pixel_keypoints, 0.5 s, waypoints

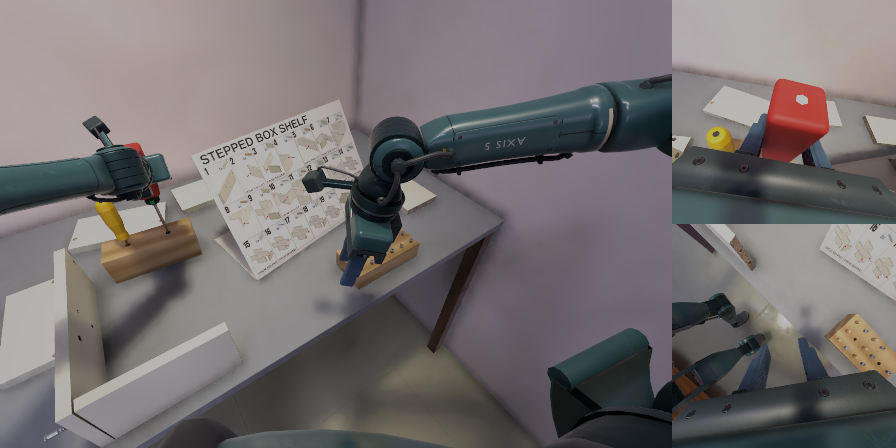R 18 67 496, -25 73 63, -2 -66 75, 40. L -400 -98 646, -41 -10 91, 88 -32 36, 42. Base. Head -22 42. Camera 580, 0 -74 -67

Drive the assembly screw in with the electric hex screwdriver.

R535475499 L322434390346430409317440416 B500500500
